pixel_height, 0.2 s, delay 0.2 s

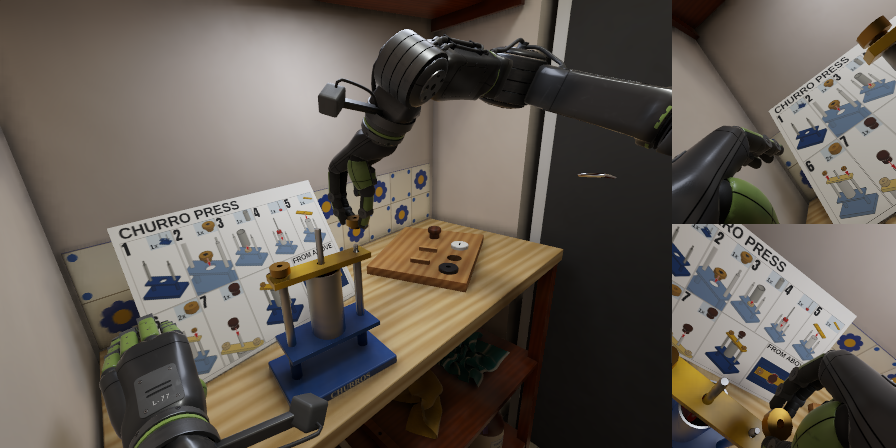R 15 152 473, -1 100 0, -59 0 81, 22, tips 15 25 124, 24 62 125, 6 63 125, -10 43 56, -22 42 51. L -220 277 301, -44 64 63, 37 77 -52, 96, tips 15 12 123, 21 -106 124, 4 -106 125, -13 -107 122, -28 -104 102. Base. Camera 407, -3 32 95, 100 9 0

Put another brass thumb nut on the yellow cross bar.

R354216255500500500485t501518495i499493498m500491496r499500500l501499501 L174373131500500500500m500500500 B500500500
